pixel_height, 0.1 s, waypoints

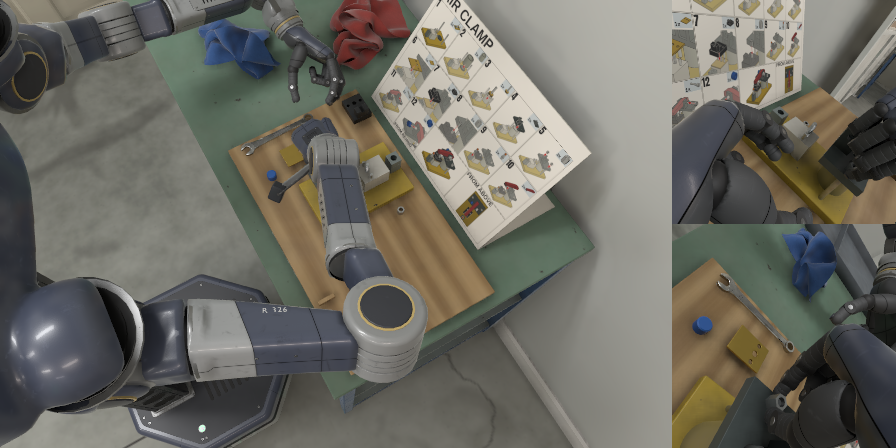R -51 931 502, 18 98 11, -52 0 85, 1, tips 15 35 124, 16 60 126, 7 43 74, -10 40 66, -21 39 59. L -63 910 633, -8 46 -88, -100 0 9, 51, tips 15 -14 124, 23 -79 125, 7 -80 126, -10 -40 65, -21 -39 59. Base. Camera 1049, -2 93 37, 100 2 0

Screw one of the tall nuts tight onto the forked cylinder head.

R318160117500534500499t501513495i503481493m500500496r500500496l501500497 L312096139501500500499t500500500i501499500r500500500l500499499 B500500500
